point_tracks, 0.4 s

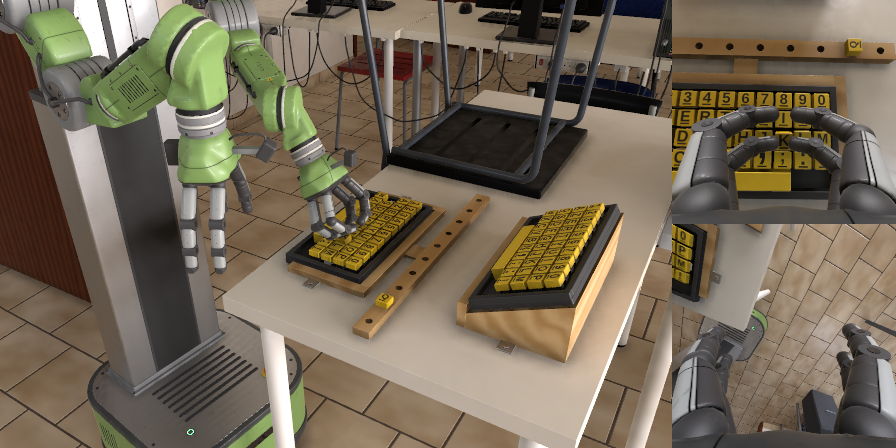R -156 11 859, 6 85 52, -11 52 -85, 126, tips 18 -74 147, 18 74 147, -18 74 147, -18 -74 147. L 30 14 1145, 49 86 16, -55 45 -71, 10, tips 18 13 130, 18 -13 131, -18 -13 130, -18 13 130. Base. Camera 653, -4 -86 -51
0: (206.2, 150.3, 0.798)
1: (233.6, 204.4, 0.921)
2: (205.0, 261.7, 0.798)
3: (0.018, -0.074, 0.147)
4: (0.018, 0.074, 0.147)
5: (-0.018, 0.074, 0.147)
6: (-0.018, -0.074, 0.147)
10: (319.1, 173.2, 1.125)
11: (347.4, 234.7, 1.134)
12: (356.2, 227.2, 1.155)
13: (0.018, 0.013, 0.130)
14: (0.018, -0.013, 0.131)
15: (-0.018, -0.013, 0.130)
16: (-0.018, 0.013, 0.130)
base: (0.000, 0.000, 0.000)

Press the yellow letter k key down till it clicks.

0: (206.3, 150.3, 0.798)
1: (233.6, 204.5, 0.921)
2: (205.1, 261.8, 0.798)
10: (319.9, 177.9, 1.131)
11: (349.6, 237.8, 1.143)
12: (355.4, 232.8, 1.157)
13: (0.018, 0.010, 0.129)
14: (0.018, -0.006, 0.128)
15: (-0.018, -0.007, 0.128)
16: (-0.018, 0.007, 0.128)
